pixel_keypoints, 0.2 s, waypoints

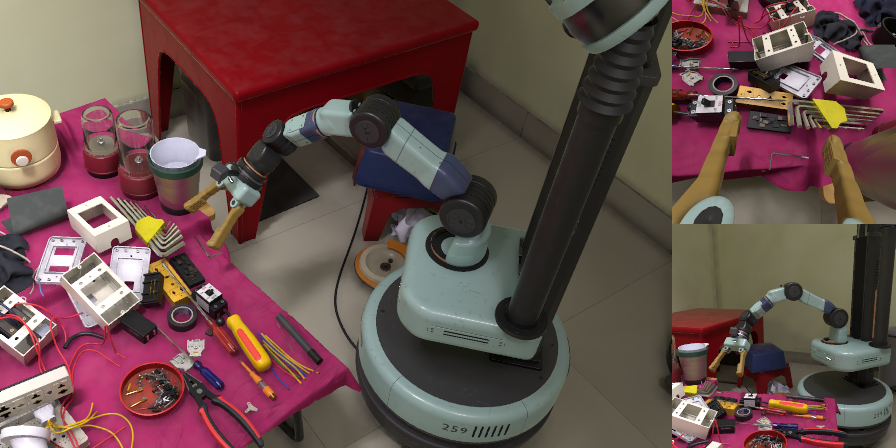R -253 0 1450, -68 71 18, -50 -62 60, 99. Camera 1391, 8 -72 -69

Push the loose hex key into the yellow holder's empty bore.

R408442509
